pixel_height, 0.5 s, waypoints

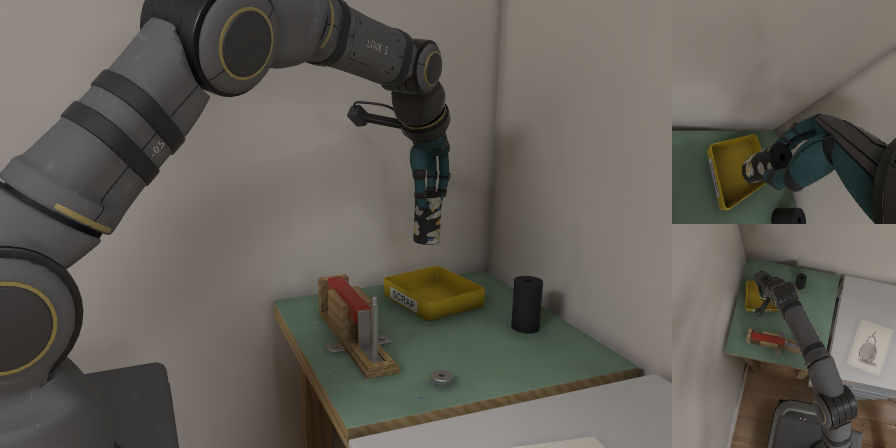R 129 218 873, -1 100 0, 52 1 86, 31, tips 13 17 104, 20 60 105, 6 60 105. Base. Camera 388, -1 28 96, 100 2 0

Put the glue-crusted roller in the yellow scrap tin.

R433227118500504499485t501510498i500494499m500495499 B500500500
